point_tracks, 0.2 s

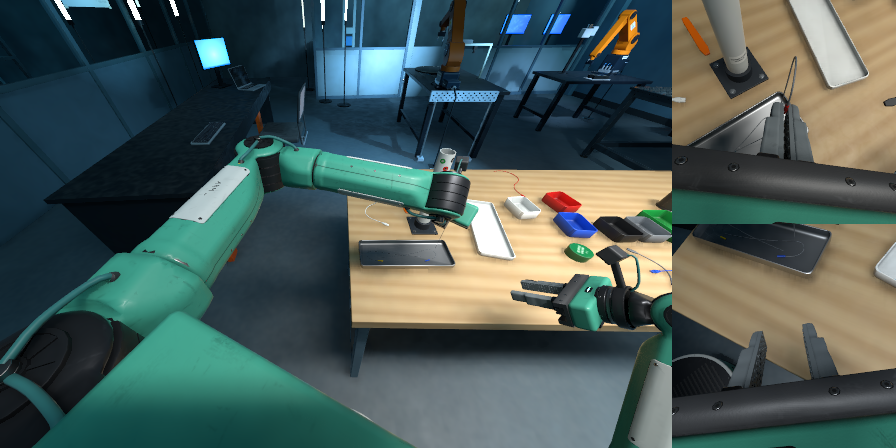R 421 150 503, -42 8 91, 83 -39 41, 37. L 302 -23 596, 48 14 87, 75 46 -48, 3. Base. Camera 595, 0 -73 -69
0: (602.5, 302.5, 0.394)
1: (516.3, 296.1, 0.491)
2: (528.4, 283.3, 0.515)
10: (446.5, 205.1, 0.491)
11: (452.7, 216.3, 0.590)
12: (444.3, 212.6, 0.601)
base: (0.000, 0.000, 0.000)

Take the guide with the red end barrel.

0: (602.6, 302.6, 0.394)
1: (516.4, 296.2, 0.491)
2: (528.5, 283.4, 0.515)
10: (445.1, 207.0, 0.496)
11: (451.4, 218.0, 0.594)
12: (443.9, 214.7, 0.604)
